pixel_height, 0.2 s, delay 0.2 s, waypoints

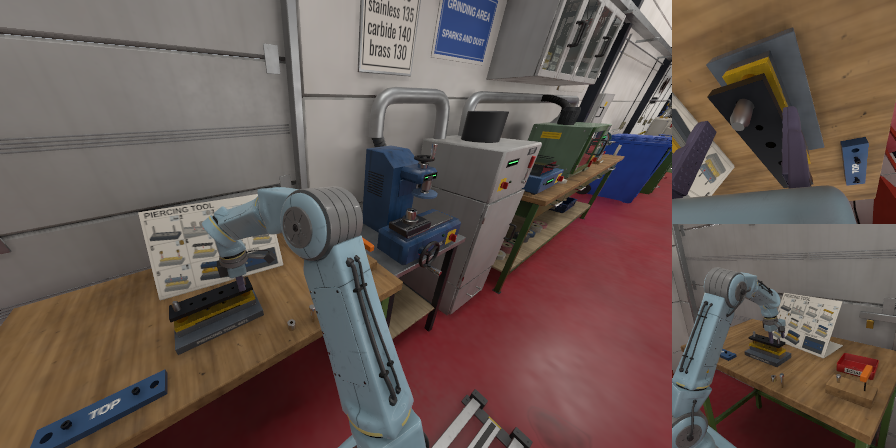R -271 460 480, -1 100 1, 46 1 -89, 66. Base. Camera 586, 0 48 88, 100 0 0

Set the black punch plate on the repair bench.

R212293129500488500500 B500500500
